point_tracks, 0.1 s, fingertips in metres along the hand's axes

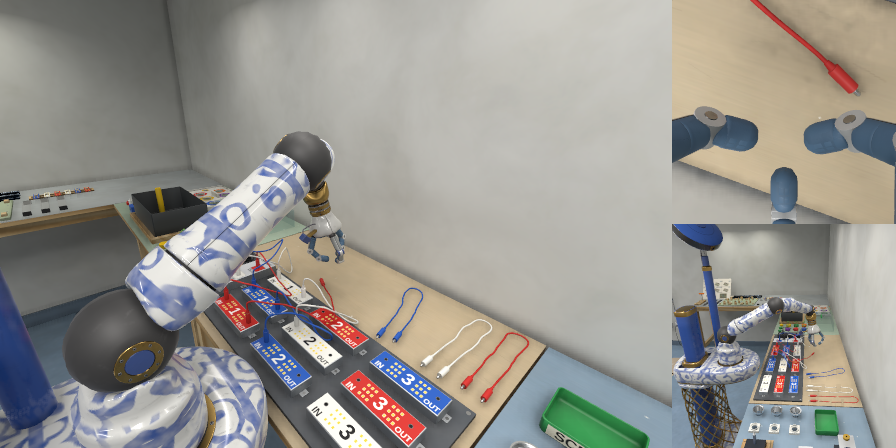R -4 103 943, 25 90 35, -43 -22 88, 31, tips 0 -26 133, 19 11 133, -19 11 133. Base. Camera 538, 1 -93 -37
0: (322.8, 221.2, 0.901)
1: (337.5, 261.4, 0.921)
2: (330.0, 255.8, 0.966)
3 thumb: (0.000, -0.026, 0.133)
4 index: (0.019, 0.011, 0.133)
5 middle: (-0.019, 0.011, 0.133)
base: (0.000, 0.000, 0.000)

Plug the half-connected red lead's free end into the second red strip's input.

0: (322.8, 221.3, 0.901)
1: (336.9, 261.0, 0.924)
2: (330.6, 256.3, 0.962)
3 thumb: (0.000, -0.021, 0.133)
4 index: (0.017, 0.010, 0.132)
5 middle: (-0.017, 0.009, 0.132)
